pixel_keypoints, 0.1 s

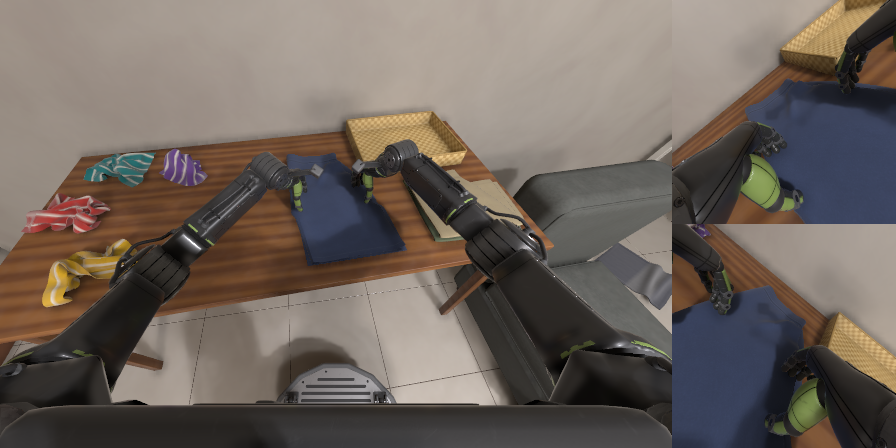R 79 -104 775, -11 66 74, -38 -72 58, 65, tips 15 7 124, 21 87 125, 4 87 125, -13 87 122, -27 89 109. L -107 -80 751, 12 62 78, -3 78 -62, 64, tips 15 -7 124, 21 -86 126, 4 -86 125, -13 -87 122, -27 -89 109. Base. Head 0 52. Camera 1350, 0 -61 -79

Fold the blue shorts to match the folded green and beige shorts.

R530408516529468515518443514t500500500i500500500m500500500r500500500l500499500 L456421518463482513467450519t500501500i500500500m500500500r500500500l500501500 B500500500 E501500
